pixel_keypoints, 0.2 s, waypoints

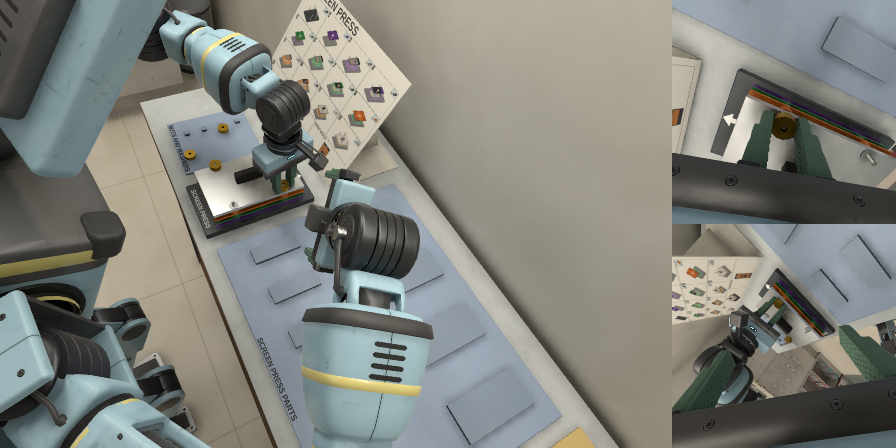R -20 -14 643, -29 -16 94, -26 96 8, 110. L -110 -83 893, -10 55 83, -76 49 -42, 23. Base. Camera 1631, 10 -54 -83

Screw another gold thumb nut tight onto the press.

R511504500497423501475546500 L447378499438440506456436494 B500500500
